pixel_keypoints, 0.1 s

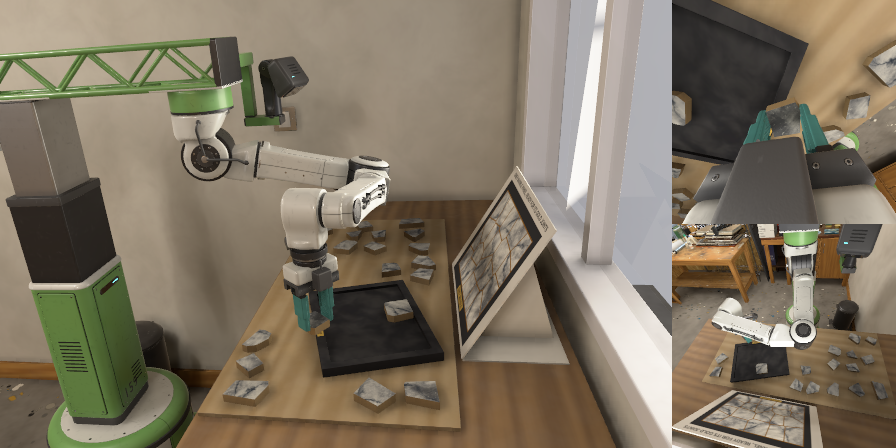R -40 183 1018, 8 94 34, -79 27 -56, 44. Base. Camera 605, -7 -93 -35

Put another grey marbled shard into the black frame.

R479538548492610549476628545 B500500500
